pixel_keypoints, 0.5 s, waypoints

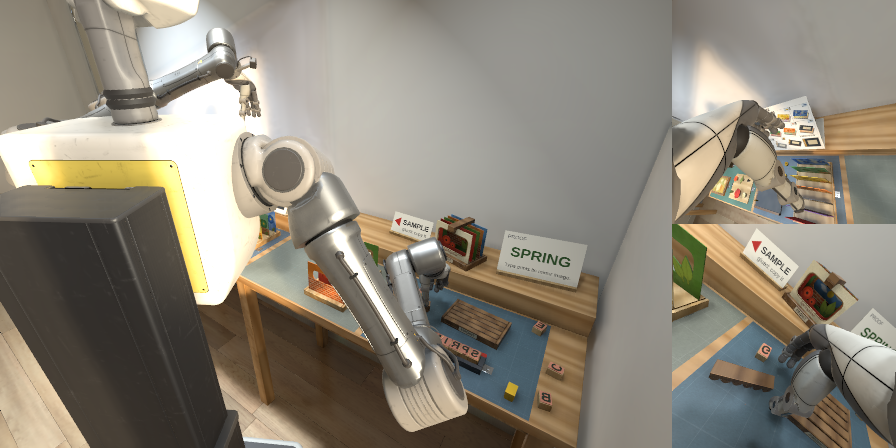R 273 204 978, 4 88 48, 55 -42 72, 56, tips 13 15 134, 26 86 136, 7 87 135, -11 44 71. L -287 -362 1123, 3 89 45, -11 45 -88, 104, tips 9 10 133, 25 -112 135, 6 -113 135, -11 -113 131. Base. Camera 701, -3 -89 -45

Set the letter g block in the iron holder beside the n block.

R591530571582590564591568568t500499499i500500500m500500500r500500500 L409280500 B500500500
